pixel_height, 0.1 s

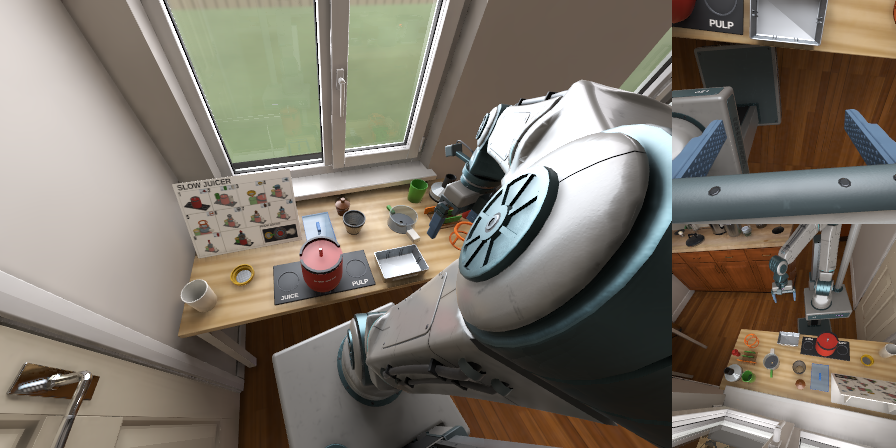R 273 393 345, 0 100 0, 92 0 40, 110. Base. Camera 775, 0 75 66, 100 0 0

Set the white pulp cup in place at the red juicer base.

R435228367501492499500
